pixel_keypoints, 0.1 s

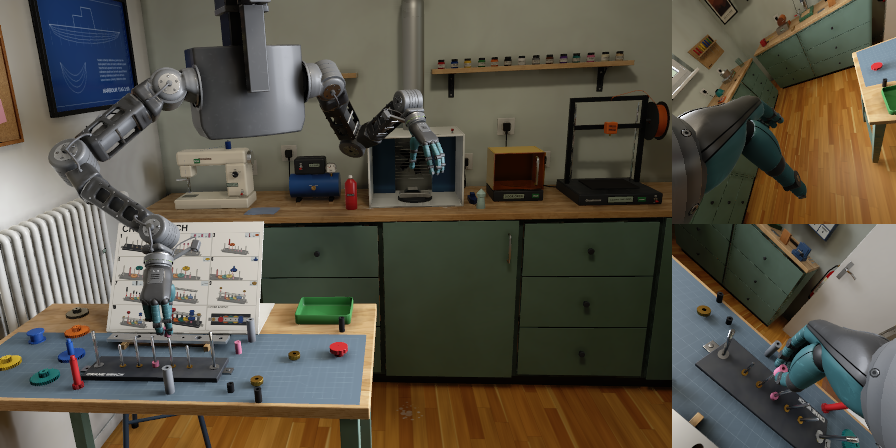R -384 235 1227, 4 96 27, 8 27 -96, 5, tips 15 37 124, 24 57 125, 6 57 125, -10 44 56. L 265 -172 1657, 4 96 28, -42 -23 88, 96, tips 15 12 123, 21 -106 124, 4 -106 125, -13 -107 122. Base. Camera 660, -5 -96 -28

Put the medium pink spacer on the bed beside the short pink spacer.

R324579503332651498331656504t502511496i499493498m500495498r500500500 L585356500 B500500500
